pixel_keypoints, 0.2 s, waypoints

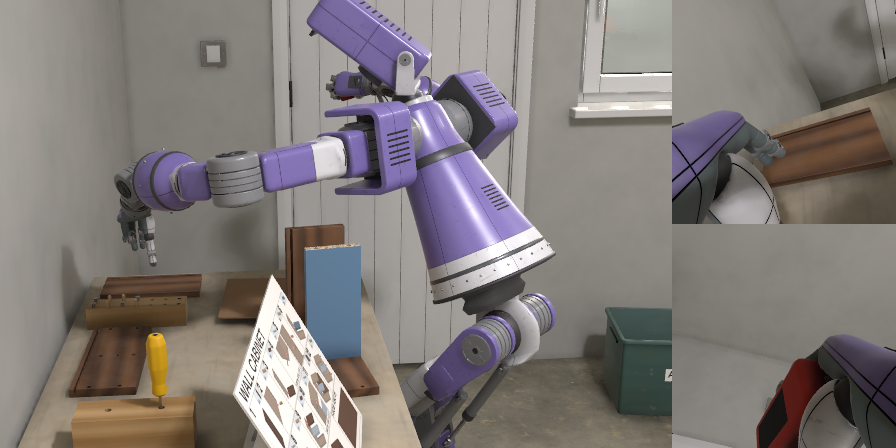R 27 -351 2504, -7 5 100, -99 -14 -6, 33, tips 1 21 122, 24 66 125, 7 74 126, -14 66 121. L -414 62 1997, 8 93 35, 44 28 -85, 96, tips 15 12 123, 24 -105 124, 6 -106 125, -10 -40 66. Base. Camera 791, -1 -96 -29

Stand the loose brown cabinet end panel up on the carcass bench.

R512294500516308500502304500t513550477i496473488m498480493r503492498 L304462527316552525308526526t500499500i500500500m500501500r500500501 B500500500
